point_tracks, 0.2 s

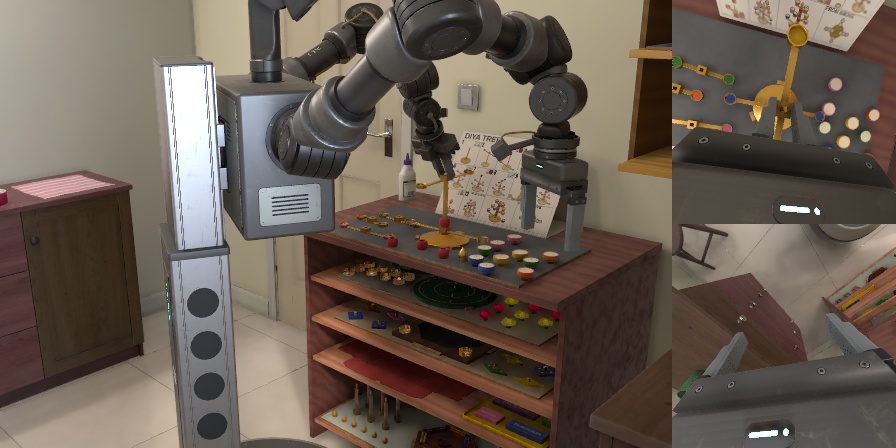R 333 12 1144, 2 96 29, -30 -27 91, 110. L 285 -131 1891, 37 72 59, 70 19 -68, 21. Base. Camera 619, -2 -96 -29
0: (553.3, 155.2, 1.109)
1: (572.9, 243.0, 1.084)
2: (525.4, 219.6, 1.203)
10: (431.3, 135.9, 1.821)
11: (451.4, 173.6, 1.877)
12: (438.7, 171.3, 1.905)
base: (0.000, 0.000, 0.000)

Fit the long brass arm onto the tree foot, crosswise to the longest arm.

0: (553.4, 155.2, 1.109)
1: (573.0, 242.9, 1.085)
2: (525.5, 219.6, 1.203)
10: (431.0, 153.3, 1.834)
11: (450.0, 190.1, 1.892)
12: (439.3, 187.9, 1.916)
